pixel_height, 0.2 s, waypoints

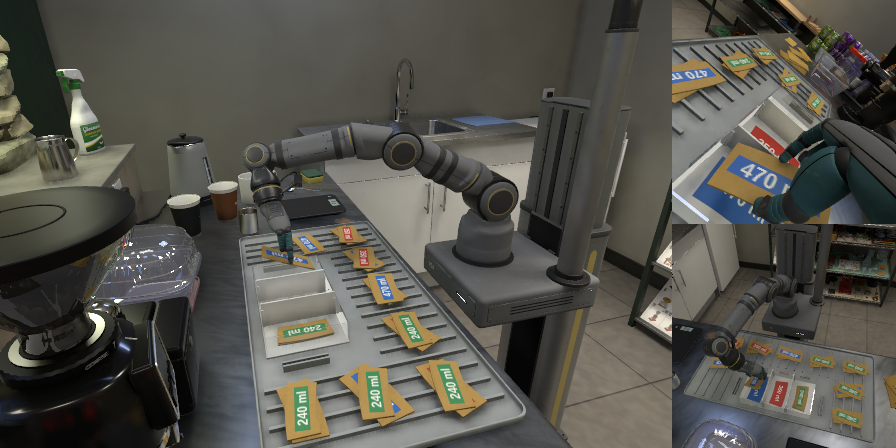R -118 419 806, 12 99 3, 24 1 -97, 28, tips 13 12 105, 13 67 105, 5 38 52. Base. Camera 509, -1 40 92, 100 3 0

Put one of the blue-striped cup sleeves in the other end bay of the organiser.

R289276029500501500485t500510499i501490499m500500501 B500500500
